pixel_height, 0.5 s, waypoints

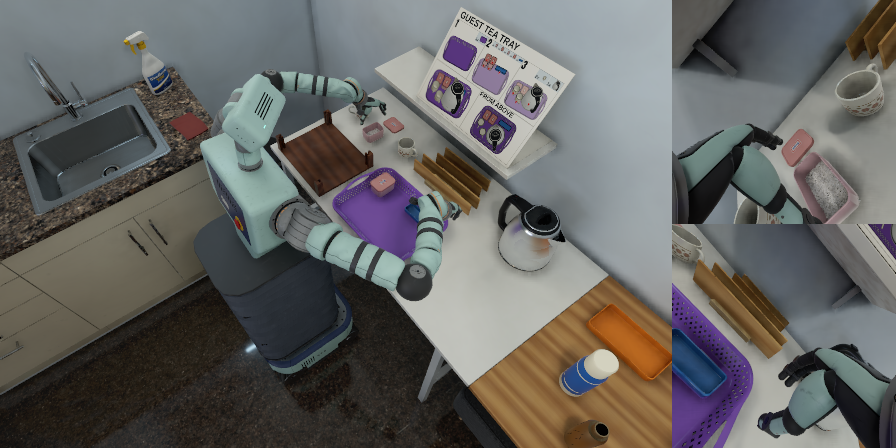R 273 1195 805, 0 100 0, 81 0 58, 47, tips 12 9 104, 18 69 105, 4 69 105. L 60 1216 1338, 0 100 0, -87 0 -50, 81, tips 13 15 100, 18 -92 103, 3 -95 102. Base. Camera 1318, -6 83 56, 100 8 0

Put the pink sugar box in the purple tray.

R445220123t500500500m500500500 L373129042t500500500i501496498 B500500500
